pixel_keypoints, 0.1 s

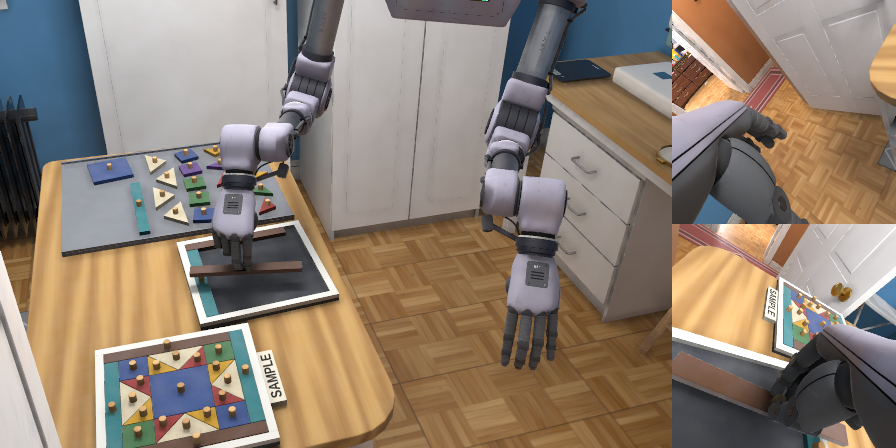R -173 70 1359, -1 83 56, -6 56 -83, 4, tips 15 38 125, 21 58 126, 5 55 126, -12 41 60, -27 38 54. L 288 180 1151, -1 83 56, 21 -55 81, 96, tips 15 12 123, 26 -105 124, 5 -106 125, -16 -106 122, -40 -102 103. Base. Camera 894, 1 -83 -56

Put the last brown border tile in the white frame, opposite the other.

R422489484426564483426572486t501507498i500495498m500499499r500500500l500500500 L687577500675629500674701500 B500500500
